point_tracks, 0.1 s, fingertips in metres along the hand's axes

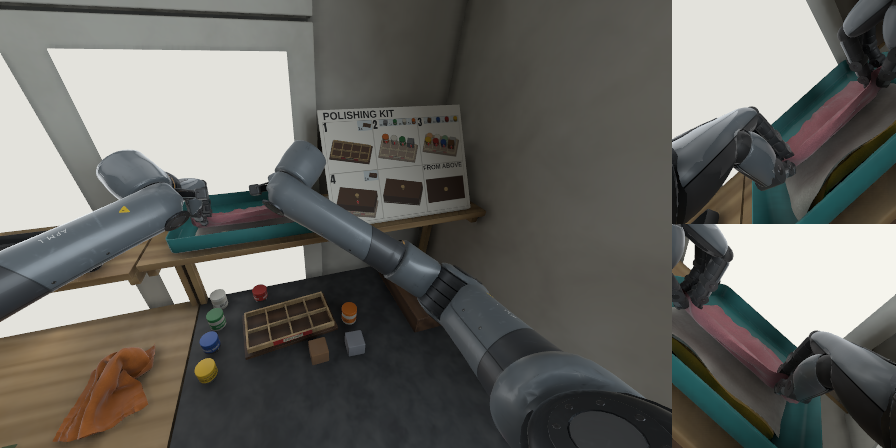R -143 -42 657, -12 69 72, -41 -69 60, 0, tips 16 39 124, 24 52 125, 6 53 125, -13 48 121. L -318 -20 615, -2 67 74, 10 74 -67, 0, tips 17 -31 123, 23 -46 123, 6 -46 124, -13 -48 121. Base. Head -25 32. Camera 721, 0 -85 -53
0: (278.0, 167.7, 0.571)
1: (280.9, 209.3, 0.651)
2: (278.8, 204.2, 0.663)
3 thumb: (0.016, 0.039, 0.124)
4 index: (0.024, 0.052, 0.125)
5 middle: (0.006, 0.053, 0.125)
6 ring: (-0.013, 0.048, 0.121)
10: (183.8, 174.8, 0.526)
11: (203.4, 217.9, 0.608)
12: (205.4, 212.0, 0.622)
13 thumb: (0.017, -0.031, 0.123)
14 index: (0.023, -0.046, 0.123)
15 middle: (0.006, -0.046, 0.124)
16 ring: (-0.013, -0.048, 0.121)
base: (0.000, 0.000, 0.000)
head: (-0.438, 0.559)

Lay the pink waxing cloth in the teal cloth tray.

0: (277.8, 167.8, 0.569)
1: (281.4, 210.3, 0.646)
2: (279.3, 205.4, 0.659)
3 thumb: (0.021, 0.069, 0.111)
4 index: (0.022, 0.034, 0.117)
5 middle: (0.006, 0.044, 0.121)
6 ring: (-0.012, 0.049, 0.121)
10: (183.6, 174.9, 0.524)
11: (202.8, 219.0, 0.604)
12: (205.0, 213.2, 0.618)
13 thumb: (0.020, -0.054, 0.114)
14 index: (0.022, -0.033, 0.117)
15 middle: (0.006, -0.040, 0.121)
